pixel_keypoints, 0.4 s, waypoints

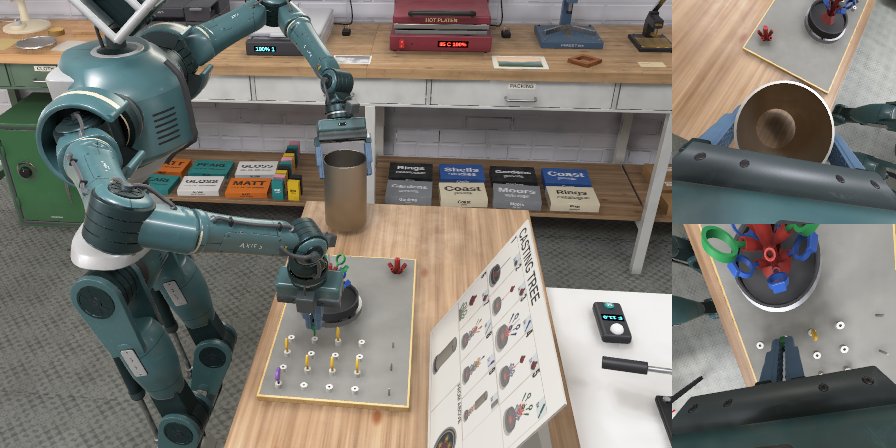R -40 178 1254, 5 72 69, 99 8 -15, 5. L 22 -120 1579, 9 99 -5, -99 9 -11, 99. Base. Camera 866, -2 -85 -52

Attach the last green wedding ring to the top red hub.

R474557488475609499484616496 L503342499486422499531416499 B500500500
